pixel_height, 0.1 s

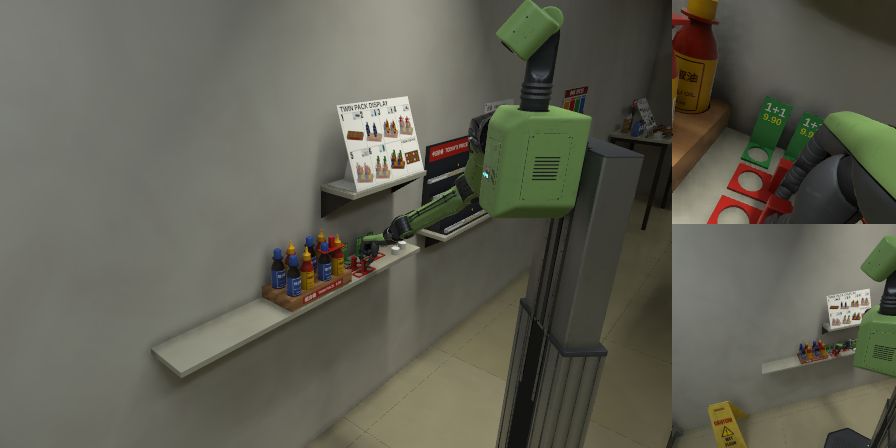R 121 800 1697, -29 96 -4, -67 -18 72, 4, tips 15 32 125, 16 58 126, 7 43 74, -10 40 66. Base. Camera 844, 1 36 93, 100 -2 0

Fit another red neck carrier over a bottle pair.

R363260044500500500496t501510497i501491496m500500497r500500497 B500500500
